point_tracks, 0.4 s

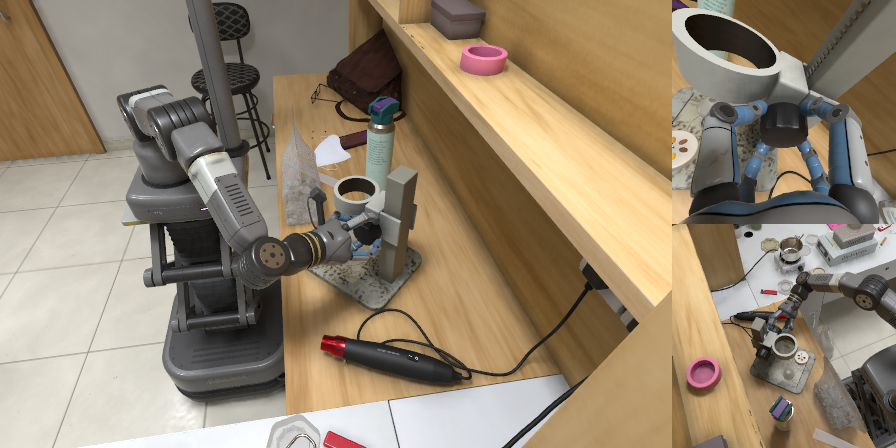R 58 16 720, 73 -19 65, 56 72 -42, 47, tips 0 -33 123, 31 0 123, 0 27 123, -29 0 123. Camera 674, -2 -73 -68
0: (317.3, 245.9, 0.642)
1: (355.3, 219.2, 0.734)
2: (375.9, 244.6, 0.706)
3: (0.000, -0.033, 0.123)
4: (0.031, 0.000, 0.123)
5: (0.000, 0.027, 0.123)
6: (-0.029, 0.000, 0.123)

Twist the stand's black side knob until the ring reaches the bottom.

0: (310.7, 249.3, 0.664)
1: (356.9, 228.4, 0.743)
2: (373.3, 239.4, 0.705)
3: (0.000, -0.018, 0.118)
4: (0.012, 0.000, 0.116)
5: (0.000, 0.008, 0.115)
6: (-0.009, 0.000, 0.115)
